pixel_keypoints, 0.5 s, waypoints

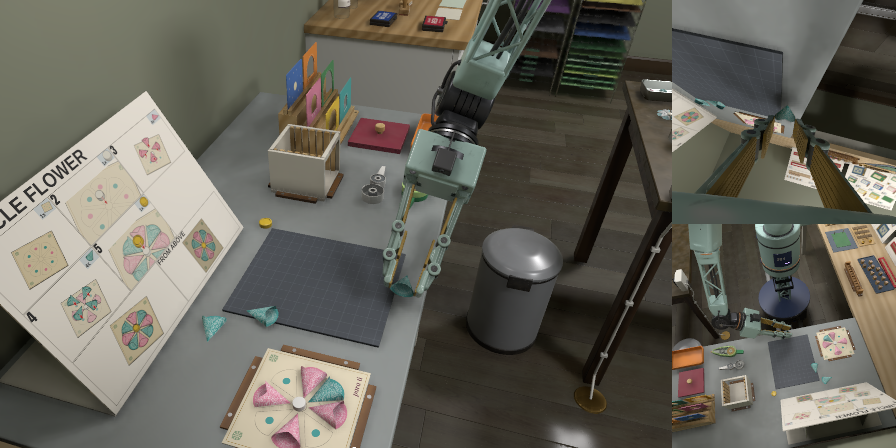R 114 83 881, -34 90 -28, 94 31 -17, 38. Camera 666, 1 -78 -62

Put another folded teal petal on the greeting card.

R541575332474656359500691333
